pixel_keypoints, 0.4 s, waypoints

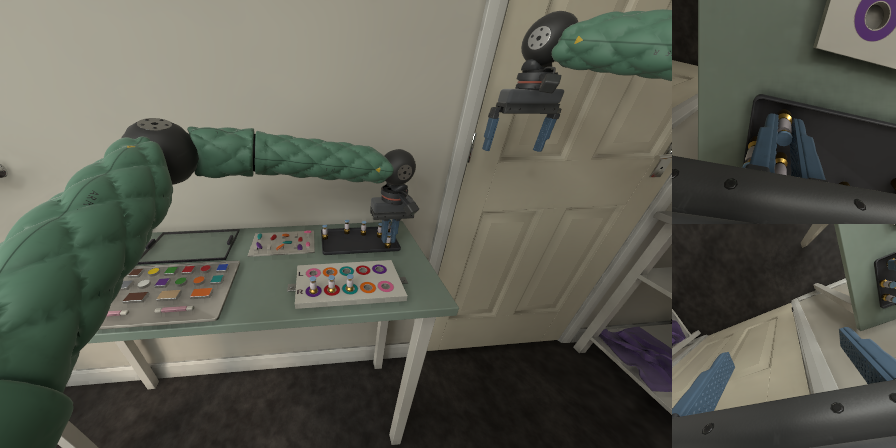R 428 -190 606, 0 87 49, -100 -3 6, 110. L 153 40 728, 0 87 50, -100 4 -8, 14. Camera 433, 0 -87 -49

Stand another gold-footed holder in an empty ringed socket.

R693298500 L549444449541505454550504453
